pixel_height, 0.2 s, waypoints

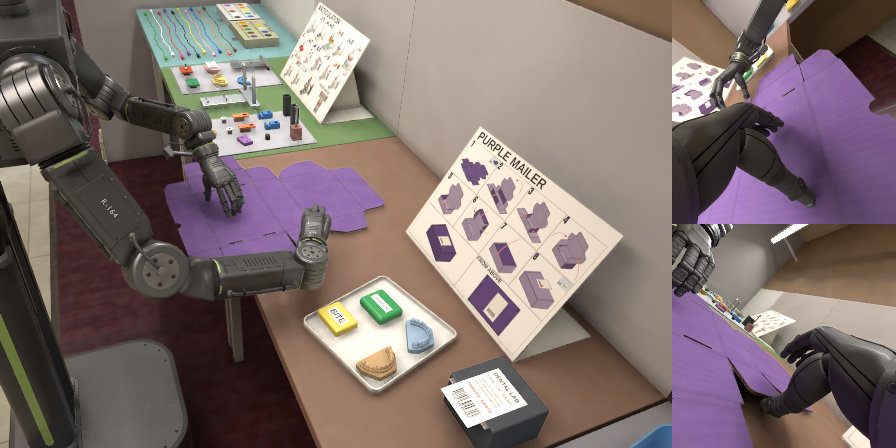R -13 768 1013, 4 71 71, 4 -71 71, 58, tips 13 4 105, 18 74 105, 4 75 105, -10 74 102, -23 73 92. L -239 784 1117, 6 100 -6, -68 8 73, 81, tips 13 11 103, 17 -88 104, 4 -90 105, -11 -90 102, -24 -88 86. Base. Camera 807, 4 59 80, 100 -6 0

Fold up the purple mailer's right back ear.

R309228040500500500499t500500500i500501500m500500500r500500500l499503499 L236194030505509504500t500499500i500499500m500501500 B500500500
